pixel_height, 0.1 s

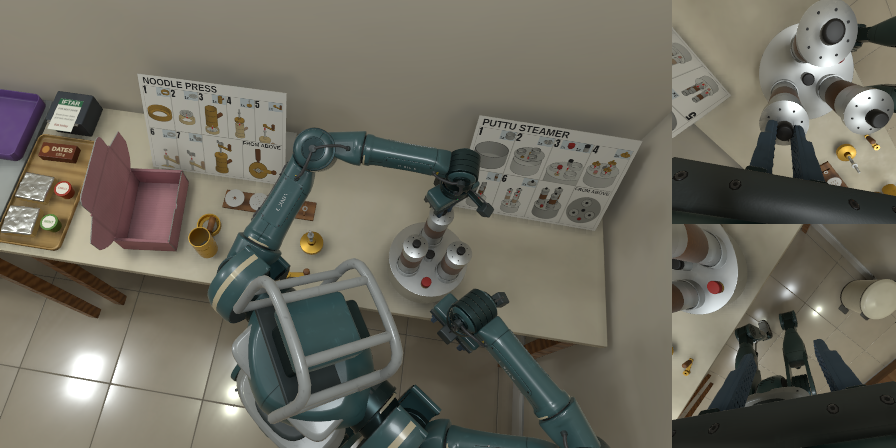R 238 1094 194, -1 100 0, 65 1 -76, 67. L 251 1102 485, 0 100 0, -86 0 -52, 18. Base. Camera 1395, 0 93 38, 100 0 0

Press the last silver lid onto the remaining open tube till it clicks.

L442209288500500500482 B500500500
